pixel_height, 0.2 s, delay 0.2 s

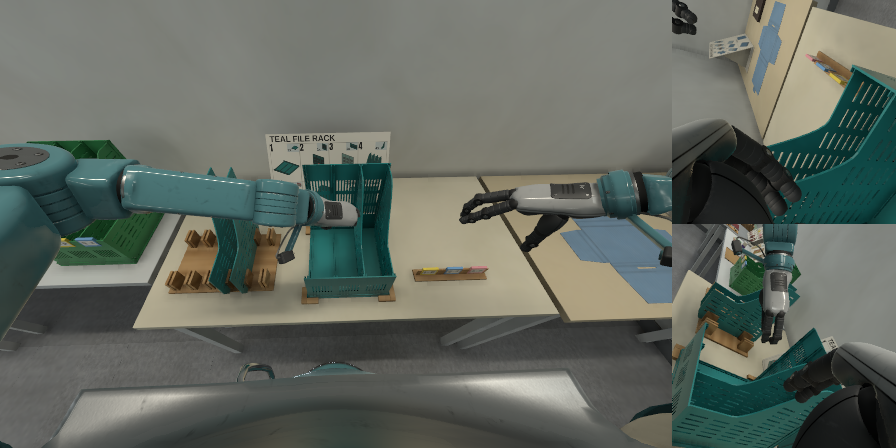R 298 341 240, -15 98 10, -87 -18 45, 96, tips 15 -12 123, 21 106 124, 4 106 125. L 3 432 332, -5 86 51, -99 1 -11, 18, tips 15 -30 124, 22 -63 125, 4 -63 125. Base. Camera 680, 0 80 60, 100 0 0

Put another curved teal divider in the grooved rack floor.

R495230340500500500500 L293223248499503500501t500501500m500500500 B500500500
